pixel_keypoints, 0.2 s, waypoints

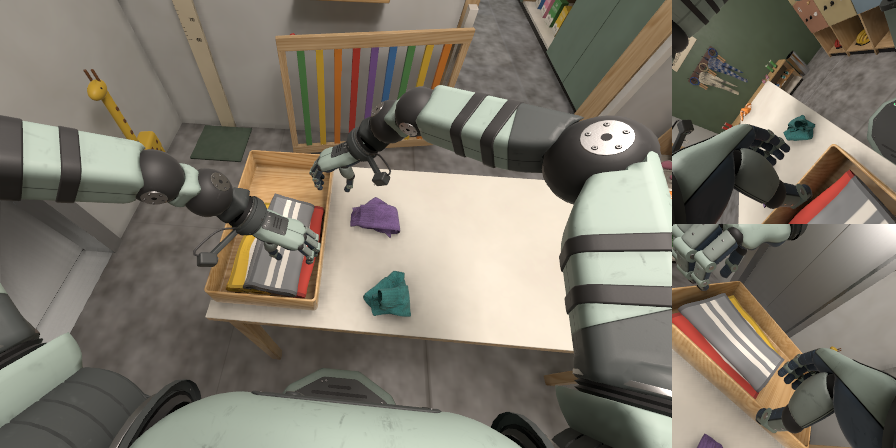R -6 -83 661, -1 53 85, -99 -14 8, 46, tips 13 10 105, 17 68 105, 3 68 105, -11 69 102. L -80 62 571, 7 53 85, -99 -5 11, 46, tips 12 -10 105, 18 -69 105, 3 -68 105, -11 -69 102. Base. Head 5 58. Camera 686, 0 -53 -85

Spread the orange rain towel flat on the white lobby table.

R497381500513445500481439500t500500500i500500500m500500500r500500500 L444498500t500500500i500500500m500500500r500500500 B500451500
